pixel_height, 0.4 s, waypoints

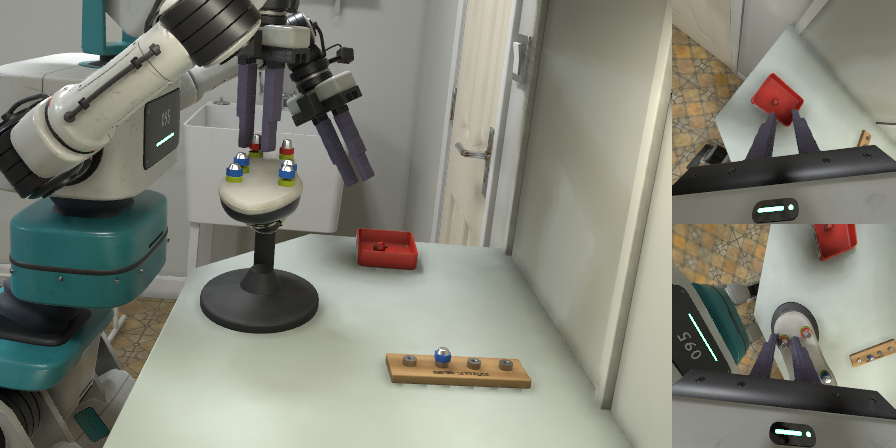R -96 228 1187, 0 100 0, 87 0 -49, 28. L 62 311 1384, 49 86 -14, 62 -45 -64, 30. Base. Camera 450, 2 28 96, 100 -8 0

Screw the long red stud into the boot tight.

R256140223500402500500 L357174140500500500500 B500500500
